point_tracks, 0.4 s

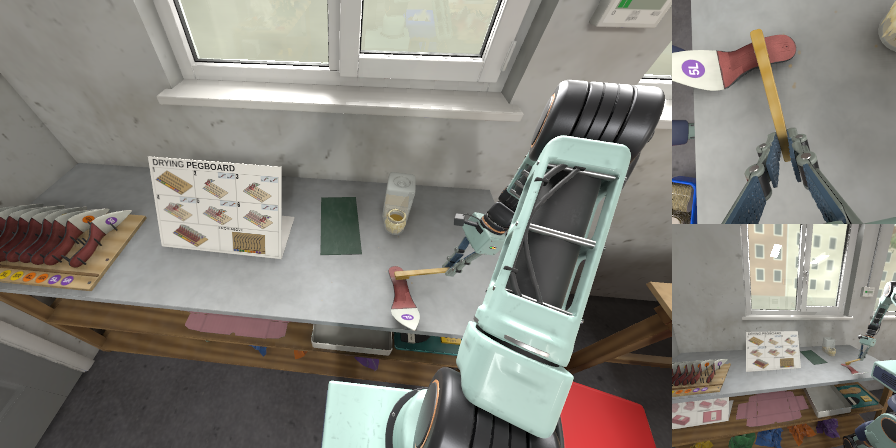R 342 130 817, -29 69 66, -7 -71 70, 13. Base. Head 6 49. Camera 762, 0 -66 -75
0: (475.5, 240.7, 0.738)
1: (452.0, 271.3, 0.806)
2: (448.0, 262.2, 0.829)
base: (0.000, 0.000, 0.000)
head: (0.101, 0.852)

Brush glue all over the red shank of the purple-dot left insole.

0: (476.7, 233.7, 0.724)
1: (452.6, 264.7, 0.794)
2: (449.0, 256.7, 0.814)
head: (0.098, 0.850)
